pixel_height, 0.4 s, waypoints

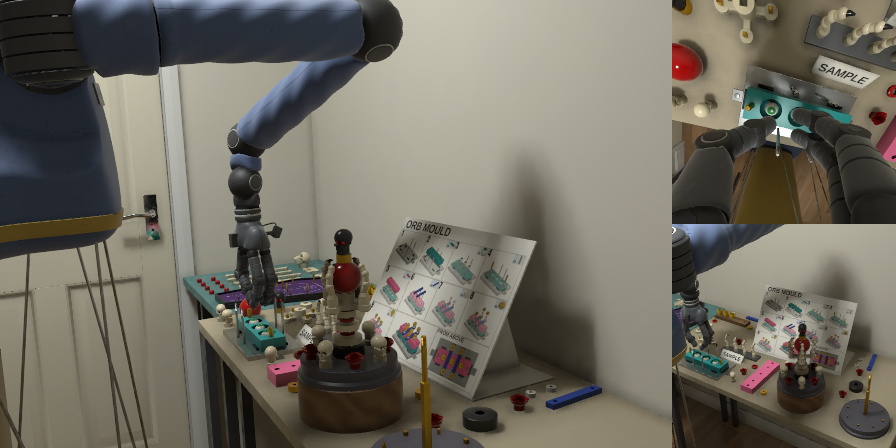R -207 404 1595, 2 100 -3, 57 -4 -82, 19, tips 0 -21 177, 15 20 178, -15 20 178. Base. Camera 505, -1 15 99, 100 5 0

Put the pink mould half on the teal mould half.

R258290119500521500501t500500500i500500500m500500500 B500500500
